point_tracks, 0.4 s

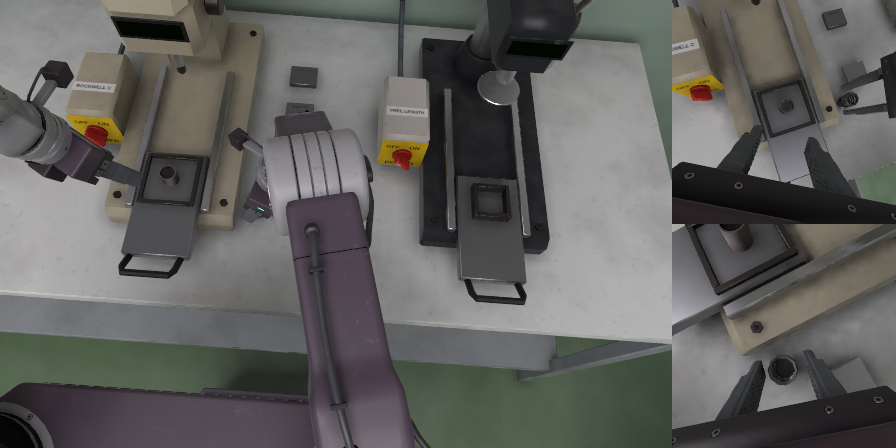R -154 -41 911, -37 26 89, 31 -87 38, 51. L -341 -89 745, 14 12 98, 83 53 -19, 56. Camera 865, 4 -39 -92
0: (270.0, 180.4, 0.804)
1: (246.9, 217.9, 0.897)
2: (261.0, 186.0, 0.924)
10: (62.0, 144.4, 0.627)
11: (134.7, 178.7, 0.738)
12: (98.3, 153.8, 0.752)

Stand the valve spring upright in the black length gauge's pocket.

0: (269.8, 180.6, 0.802)
1: (246.6, 218.0, 0.896)
2: (260.8, 186.1, 0.923)
10: (62.2, 144.4, 0.627)
11: (134.7, 178.7, 0.738)
12: (98.4, 153.7, 0.752)
